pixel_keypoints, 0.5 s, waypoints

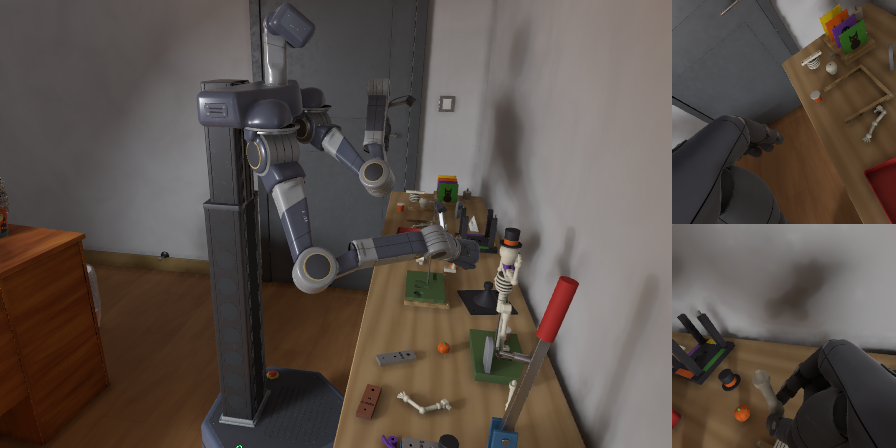R 344 85 1309, -2 25 97, 100 3 2, 2, tips 15 35 124, 16 58 125, 6 45 63, -10 42 56, -22 42 51. L 169 -255 1602, 4 96 29, -12 29 -95, 96, tips 15 12 123, 21 -106 124, 4 -106 125, -13 -107 122, -28 -104 102. Base. Camera 648, 1 -94 -35

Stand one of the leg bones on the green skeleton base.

R612557465598560470603560470t501508498i501493498m500500500r500500500l500500500 L547337500547393500547386500 B500500500
